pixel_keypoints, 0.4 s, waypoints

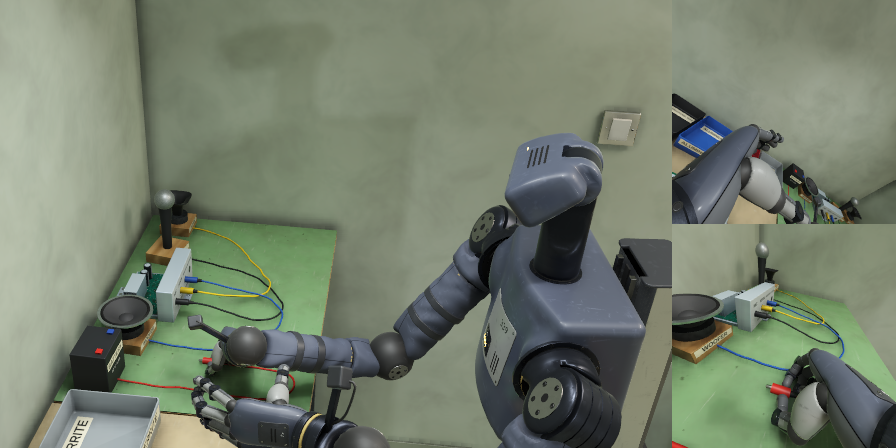R -254 288 1687, -49 68 55, 15 -55 82, 3, tips 18 33 106, 19 58 107, 6 44 73, -10 40 65, -21 39 59. L -129 213 1135, -31 -35 88, 95 -12 29, 96, tips 15 12 123, 21 -106 124, 4 -106 125, -13 -107 122, -28 -104 102. Base. Camera 1128, 5 -85 -52

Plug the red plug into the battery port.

R401636495374695497376686494t500502499i500497498m500500496r500500496l501501496 L426803500 B500500500
